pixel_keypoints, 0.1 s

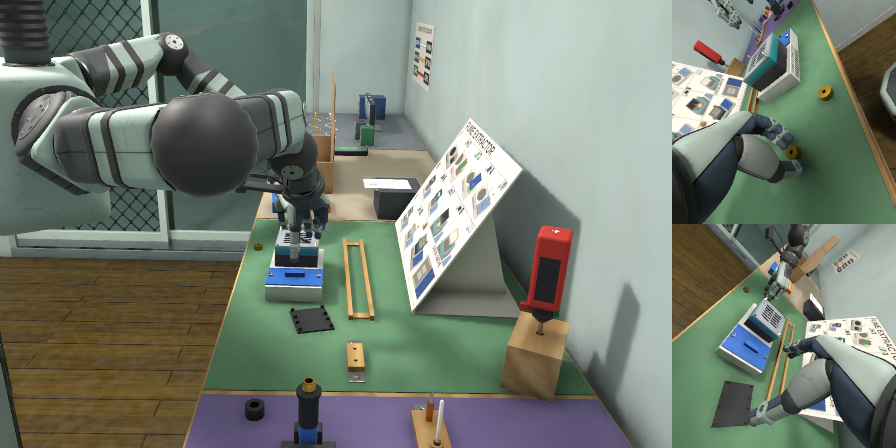R -51 33 917, -3 93 37, 26 -35 90, 81, tips 13 -10 103, 20 90 104, 5 90 105, -8 34 55. L -107 18 1271, -3 93 36, -54 -32 78, 25, tips 13 -20 105, 20 -59 105, 5 -58 105, -8 -34 55. Base. Camera 495, 3 -93 -36

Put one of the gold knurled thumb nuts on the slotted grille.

R469422500t500500500i500500500m500500500r500500500 L451434500448507498455515502t500496500i500504500m500505500r500500500 B500500500
